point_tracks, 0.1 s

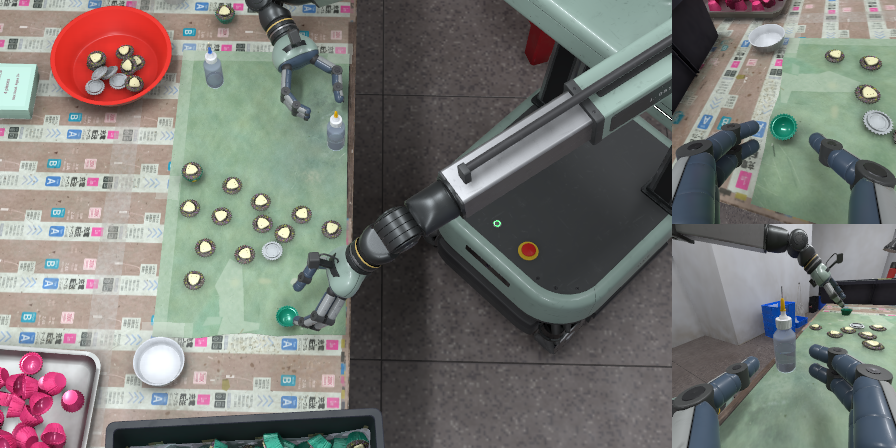R -28 -229 2017, 46 86 -23, -89 42 -21, 53, tips 0 -35 145, 12 35 146, -12 35 146. L -57 135 1832, -64 52 57, -14 -81 57, 54, tips 0 36 145, 12 -35 146, -12 -35 146. Camera 1755, 0 -45 -89
0: (292.0, 50.0, 2.044)
1: (337.5, 94.6, 2.024)
2: (303.1, 109.7, 2.009)
3: (0.000, -0.035, 0.145)
4: (0.012, 0.035, 0.146)
5: (-0.012, 0.035, 0.146)
10: (346.6, 267.5, 1.763)
11: (299.3, 283.7, 1.853)
12: (304.4, 320.2, 1.811)
13: (0.000, 0.036, 0.145)
14: (0.012, -0.035, 0.146)
15: (-0.012, -0.035, 0.146)

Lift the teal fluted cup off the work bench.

0: (293.0, 53.8, 2.048)
1: (338.8, 97.9, 2.028)
2: (304.4, 113.3, 2.012)
3: (0.000, -0.036, 0.145)
10: (343.7, 270.1, 1.769)
11: (296.5, 286.2, 1.859)
12: (301.6, 322.7, 1.816)
